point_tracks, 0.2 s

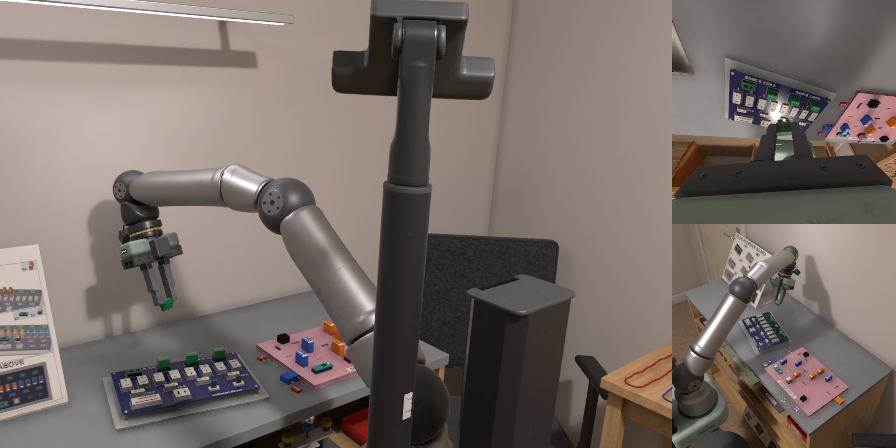R -339 145 1232, 29 96 -3, 63 -17 76, 21. Base. Camera 625, 4 -97 -25
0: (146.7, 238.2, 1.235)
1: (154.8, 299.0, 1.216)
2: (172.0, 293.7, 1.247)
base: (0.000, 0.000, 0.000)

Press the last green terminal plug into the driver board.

0: (131.3, 254.5, 1.239)
1: (140.6, 313.0, 1.205)
2: (150.6, 310.9, 1.217)
